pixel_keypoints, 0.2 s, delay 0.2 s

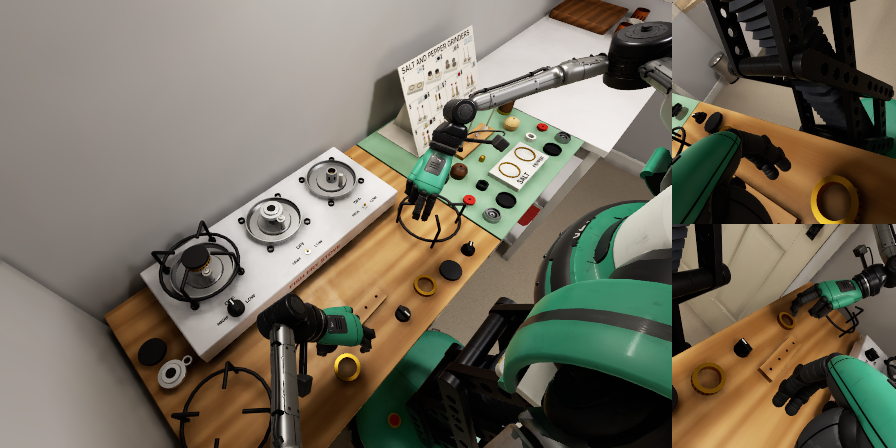R 212 -40 782, -1 59 81, -51 70 -51, 40, tips 15 19 125, 24 74 126, 7 75 126, -10 41 66, -21 39 59. L 15 259 687, -2 58 81, -98 13 -12, 68, tips 15 -5 124, 24 -88 125, 7 -89 125, -10 -40 66, -21 -39 59. Base. Camera 790, 2 -59 -81

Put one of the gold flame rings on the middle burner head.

R601420500592459502582487498t500500500i500500500m500500500r500500500l500500499 L515680508490707510533702503t500500500i500500500m500500500r500500500l501500500 B500500500
